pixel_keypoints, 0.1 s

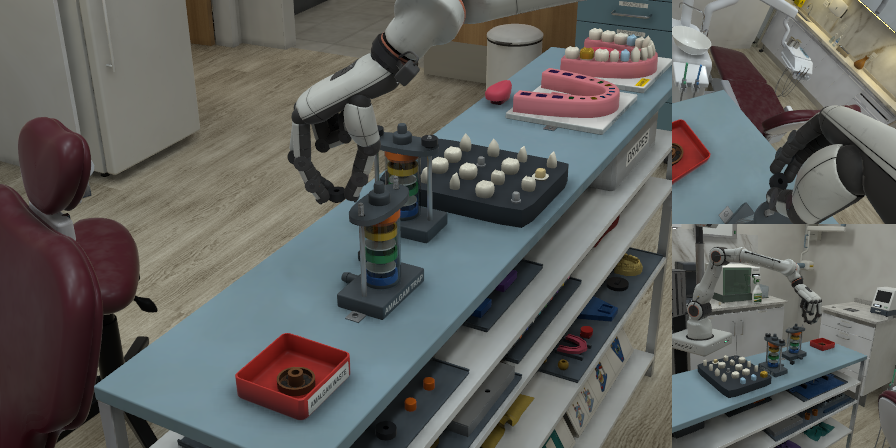R 0 -51 1390, 4 89 46, -97 -8 23, 17, tips 22 45 176, 34 83 178, 8 83 178, -14 60 80, -31 60 72. Base. Camera 802, -5 -89 -46

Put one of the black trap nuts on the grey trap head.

R517311501529433501514431499t500508498i499495499m501497498r500500500l501499500 B500500500
